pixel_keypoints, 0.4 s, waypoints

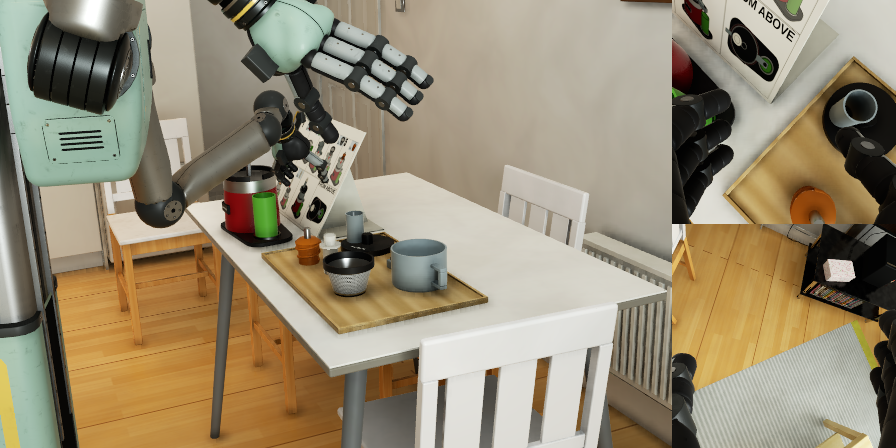R 30 -116 882, 69 64 32, 54 -17 -82, 126, tips 0 -75 145, 23 74 147, 0 74 147, -23 74 147. L -72 -116 2040, 31 60 74, 88 12 -46, 76, tips 0 48 145, 23 -46 147, 0 -46 146, -23 -46 147. Base. Camera 680, -5 -95 -30

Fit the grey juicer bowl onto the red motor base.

R445209500490359500570301500 L472372481510430465488420479t500500500i500500500m500500500r500500500 B500500500
